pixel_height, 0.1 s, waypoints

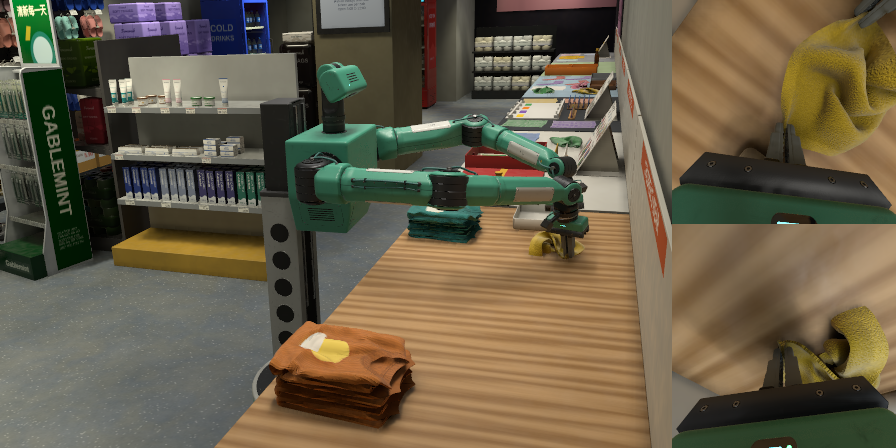R 653 710 1883, 17 97 19, -75 0 67, 4. L 703 710 2064, 4 97 -24, -99 0 -16, 4. Base. Camera 727, -1 30 95, 100 5 0

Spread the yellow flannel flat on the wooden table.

R566243047499500500496 L565223047500500500496 B500500500
